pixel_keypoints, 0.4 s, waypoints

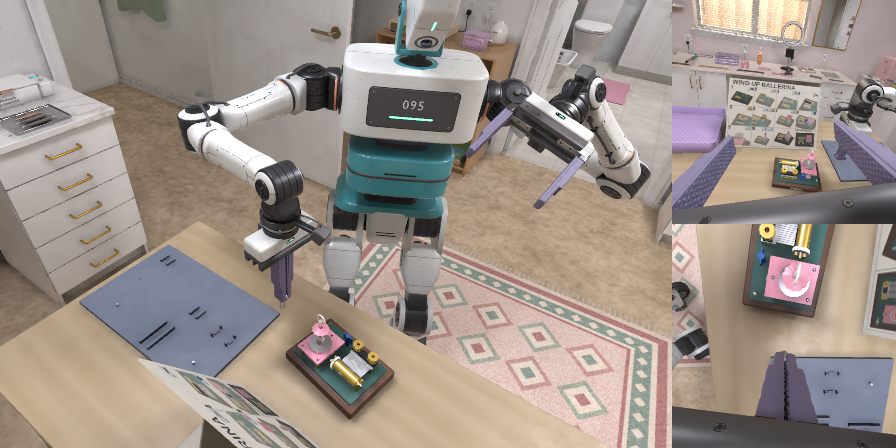R -105 135 851, -6 78 63, -67 43 -60, 2. L 286 -83 722, -69 62 -36, -72 -64 27, 128. Base. Camera 1562, 6 -78 -62

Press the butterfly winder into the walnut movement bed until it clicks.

R491545499493606501484618497 L706366500 B500500500
